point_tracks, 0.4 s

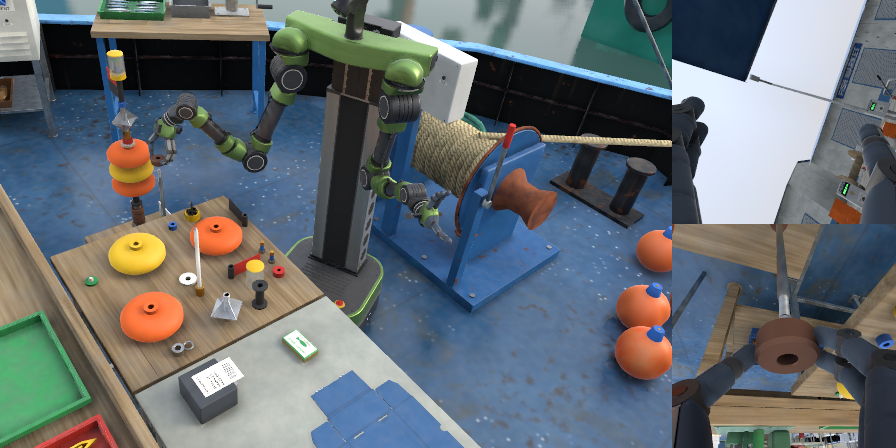R -673 -250 2193, -30 92 27, 86 38 -33, 44, tips 0 -29 144, 12 32 146, -12 32 146. L 343 -22 1804, 30 5 -95, 10 99 9, 126, tips 0 75 145, 12 -74 147, -12 -74 147. Base. Camera 2178, 10 -77 -63
0: (164.4, 126.6, 2.161)
1: (151.0, 154.1, 2.204)
2: (163.8, 159.9, 2.182)
3: (0.000, -0.029, 0.144)
4: (0.012, 0.032, 0.146)
5: (-0.012, 0.032, 0.146)
10: (427.6, 214.4, 1.918)
11: (447.1, 239.0, 1.810)
12: (443.2, 192.5, 1.798)
13: (0.000, 0.075, 0.145)
14: (0.012, -0.074, 0.147)
15: (-0.012, -0.074, 0.147)
base: (0.000, 0.000, 0.000)

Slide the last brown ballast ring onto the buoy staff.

0: (165.0, 132.3, 2.178)
1: (153.1, 160.3, 2.217)
2: (163.0, 164.7, 2.200)
3: (0.000, 0.005, 0.130)
4: (0.012, 0.002, 0.137)
5: (-0.012, 0.001, 0.136)
10: (427.6, 214.4, 1.918)
11: (447.2, 239.0, 1.810)
12: (443.3, 192.5, 1.798)
